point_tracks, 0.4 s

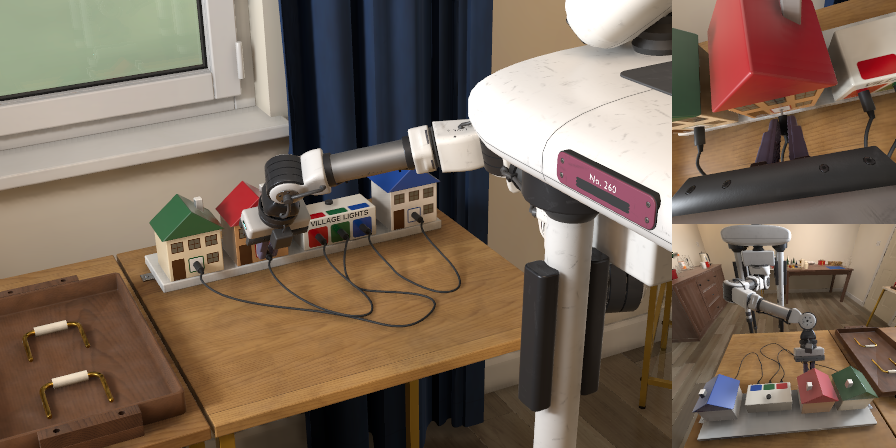R -123 47 1867, -19 54 82, 91 -21 35, 12. Base. Camera 878, -4 -91 -42
0: (275.9, 212.7, 1.769)
1: (258.1, 251.1, 1.862)
2: (274.5, 247.2, 1.873)
base: (0.000, 0.000, 0.000)

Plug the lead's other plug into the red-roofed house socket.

0: (273.5, 210.7, 1.779)
1: (258.8, 248.1, 1.875)
2: (269.2, 245.6, 1.882)
